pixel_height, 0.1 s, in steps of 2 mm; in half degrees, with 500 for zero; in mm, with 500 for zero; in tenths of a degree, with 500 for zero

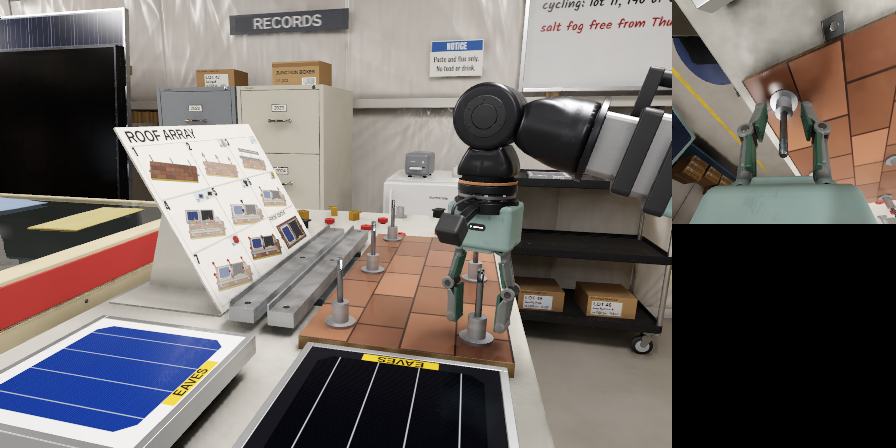R 169 226 520, 0 100 0, -82 0 58, 44. Base. Camera 1157, 0 22 98, 100 0 0

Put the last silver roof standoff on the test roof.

R480278487 B500500500
